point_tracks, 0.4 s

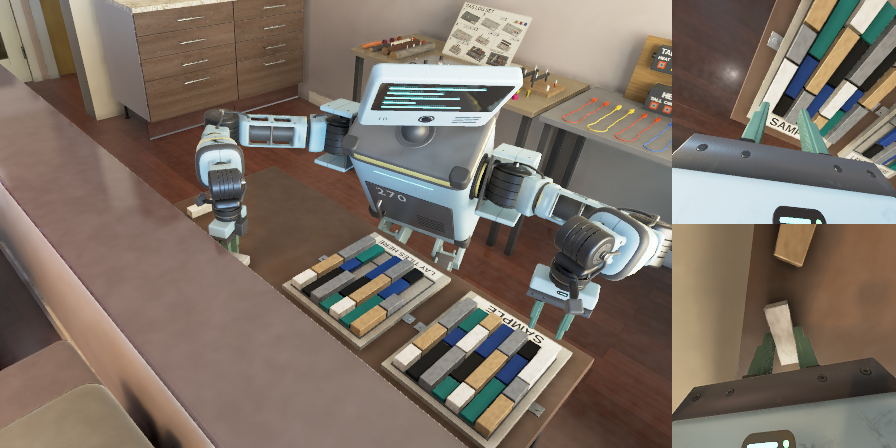R -267 77 1277, -5 81 58, 29 -54 79, 28. L 409 200 975, -7 81 58, -87 -33 36, 40. Base. Camera 842, 6 -82 -58
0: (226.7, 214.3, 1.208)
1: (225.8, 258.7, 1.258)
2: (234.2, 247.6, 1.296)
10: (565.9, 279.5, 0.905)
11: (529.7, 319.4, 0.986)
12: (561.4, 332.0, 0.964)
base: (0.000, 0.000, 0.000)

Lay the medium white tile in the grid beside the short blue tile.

0: (237.3, 195.7, 1.173)
1: (237.2, 241.6, 1.226)
2: (243.0, 231.9, 1.259)
10: (565.9, 279.5, 0.905)
11: (529.7, 319.4, 0.986)
12: (561.4, 331.9, 0.964)
